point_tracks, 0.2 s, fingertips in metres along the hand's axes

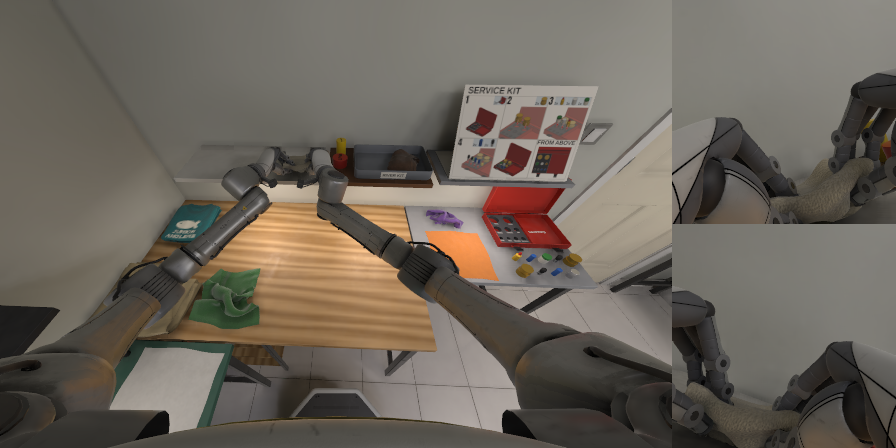R -99 -212 828, -39 3 92, 3 -100 4, 4, tips 17 42 134, 25 61 136, 8 63 137, -11 54 132. L -171 -213 827, 43 5 90, -4 100 -4, 6, tips 16 -36 135, 25 -57 137, 5 -59 137, -12 -56 131. Base. Head 0 48. Camera 837, 0 -67 -75
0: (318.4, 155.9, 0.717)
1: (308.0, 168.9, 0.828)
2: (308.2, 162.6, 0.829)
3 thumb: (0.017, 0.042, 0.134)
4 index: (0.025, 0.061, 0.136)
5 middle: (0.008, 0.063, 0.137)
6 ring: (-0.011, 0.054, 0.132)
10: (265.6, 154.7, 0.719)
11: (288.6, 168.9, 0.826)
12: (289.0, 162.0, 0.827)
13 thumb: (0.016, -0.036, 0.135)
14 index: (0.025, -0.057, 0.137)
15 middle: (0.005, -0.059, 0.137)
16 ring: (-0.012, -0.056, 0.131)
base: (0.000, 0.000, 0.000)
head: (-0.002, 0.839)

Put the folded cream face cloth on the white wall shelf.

0: (318.5, 155.4, 0.718)
1: (307.9, 173.7, 0.827)
2: (308.5, 157.1, 0.830)
3 thumb: (0.012, 0.013, 0.135)
4 index: (0.024, 0.082, 0.136)
5 middle: (0.007, 0.087, 0.136)
6 ring: (-0.011, 0.090, 0.133)
10: (266.0, 154.1, 0.720)
11: (288.7, 172.8, 0.827)
12: (289.5, 157.1, 0.830)
13 thumb: (0.012, -0.014, 0.135)
14 index: (0.025, -0.082, 0.137)
15 middle: (0.006, -0.084, 0.137)
16 ring: (-0.012, -0.085, 0.132)
